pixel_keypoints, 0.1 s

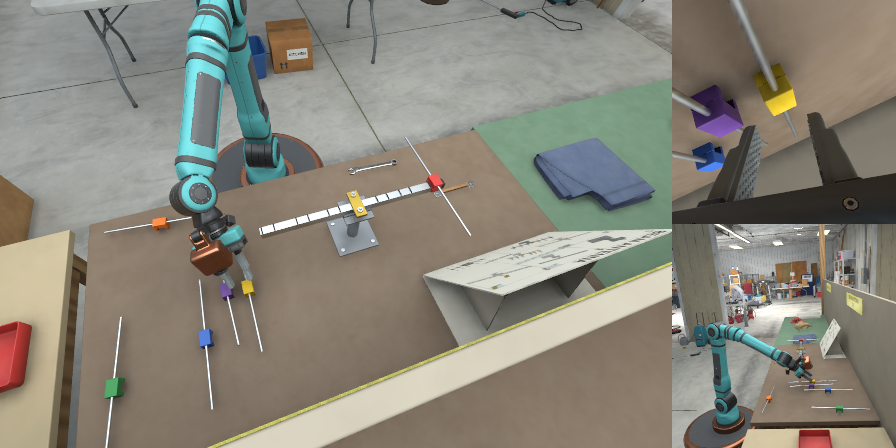R -236 135 766, 39 88 26, 92 -40 -2, 40. Camera 788, 3 -52 -85

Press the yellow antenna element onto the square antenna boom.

R382519506
